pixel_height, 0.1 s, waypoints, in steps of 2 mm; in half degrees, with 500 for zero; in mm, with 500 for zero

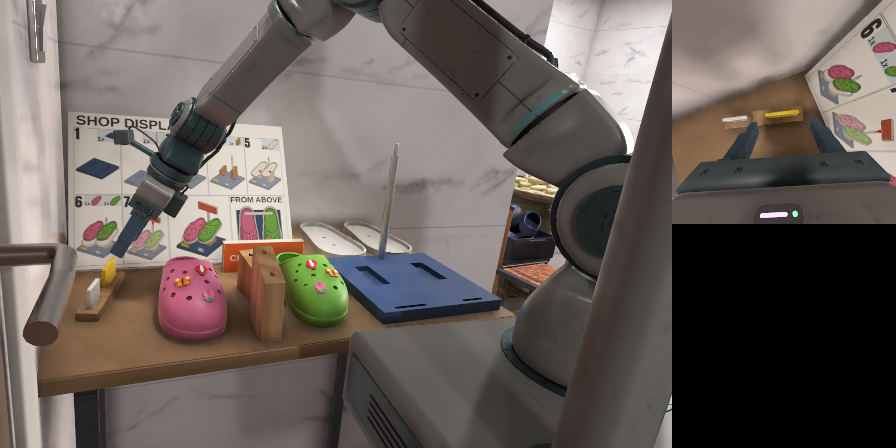R -316 273 746, -48 87 -6, -14 -1 99, 74. Camera 1159, 3 27 96, 99 -11 0

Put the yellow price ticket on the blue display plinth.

R123247435
